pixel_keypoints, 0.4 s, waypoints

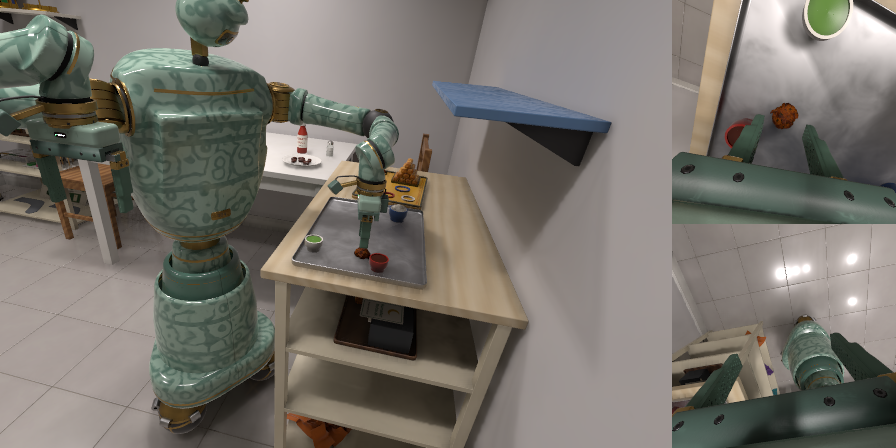R -394 -40 553, -9 89 44, -98 -15 11, 110. L 69 33 851, -8 89 45, 4 -44 90, 49. Base. Camera 460, 8 -89 -44

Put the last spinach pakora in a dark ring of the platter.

R237347500 L532472519525528514526547523 B500500500
